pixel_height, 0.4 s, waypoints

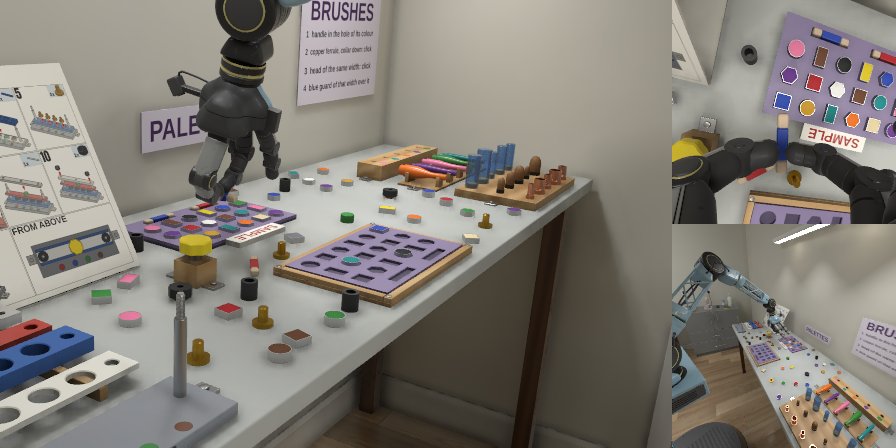R -150 285 1077, -17 96 21, 34 -14 93, 5, tips 0 -17 158, 30 115 164, 0 11 160, -30 115 164. Camera 375, 2 29 96, 100 -6 0

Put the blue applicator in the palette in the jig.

R303194090500443499497t500501499i500500500m500499499r500500500
